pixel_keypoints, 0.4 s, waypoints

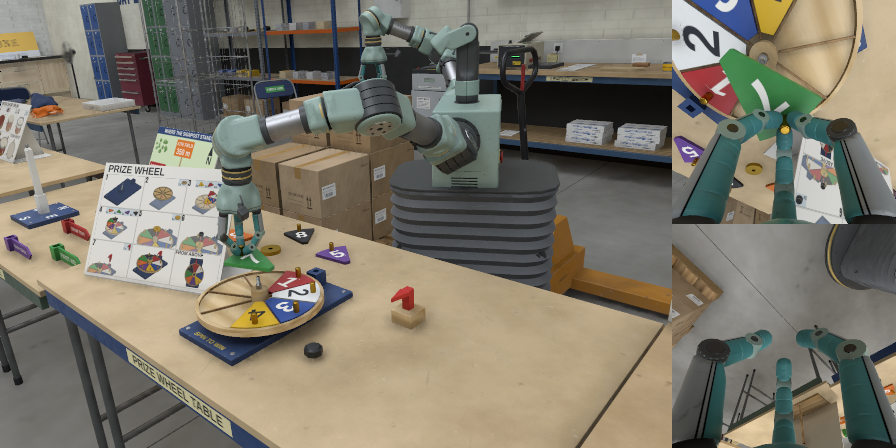R 145 -504 2095, 6 94 35, -41 34 -84, 30, tips 0 -23 147, 20 12 147, -20 12 147. L -200 50 1199, -1 91 40, -71 28 -65, 6, tips 0 12 146, 9 -5 146, -10 -5 146. Base. Camera 1404, -6 -93 -35

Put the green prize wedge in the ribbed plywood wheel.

R537246500540295502534298498t500500500i500500500m500500500 L402455500401536502408532499t500486493i488510492m512510491 B473543433
